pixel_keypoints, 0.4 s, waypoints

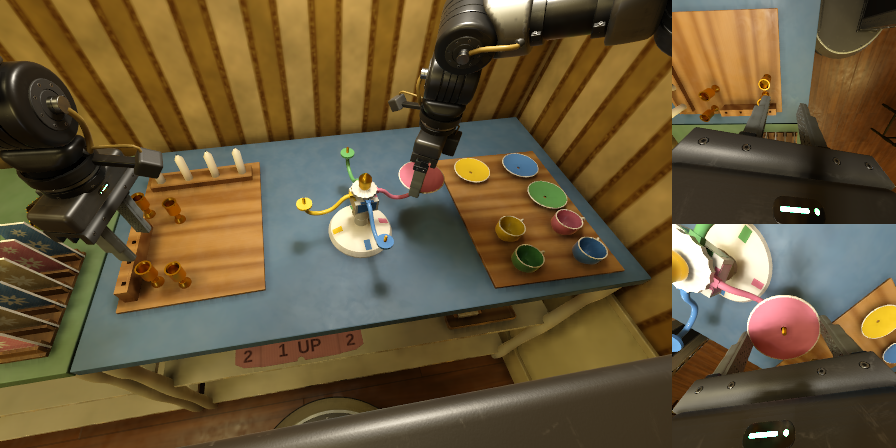R 178 -101 646, 0 60 80, 43 -72 54, 90. L -288 22 441, 0 60 80, -8 80 -59, 38. Base. Camera 1378, 0 -60 -80

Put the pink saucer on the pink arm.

R599354499575456493592400505 B500500500
